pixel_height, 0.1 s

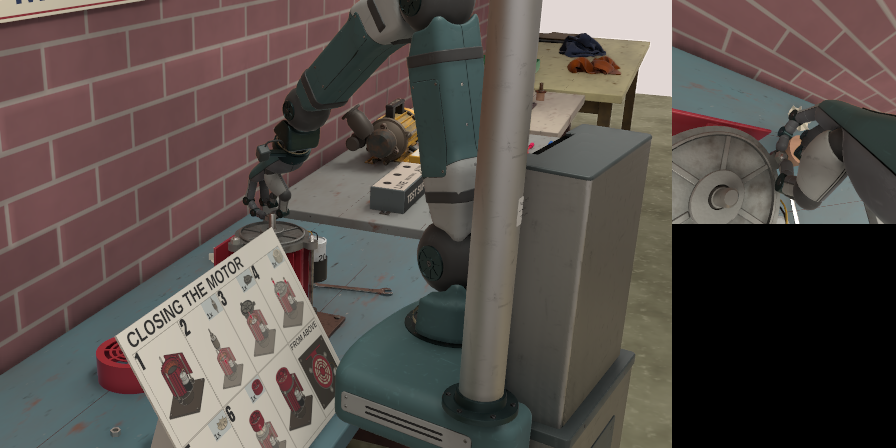R -105 536 1484, 7 99 -9, -59 11 80, 0, tips 10 37 107, 25 57 108, 6 45 74. Base. Camera 720, 1 34 94, 100 -2 0

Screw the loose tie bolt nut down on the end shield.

R269220184500500500500t505504498i497497498m500500500 B500500500
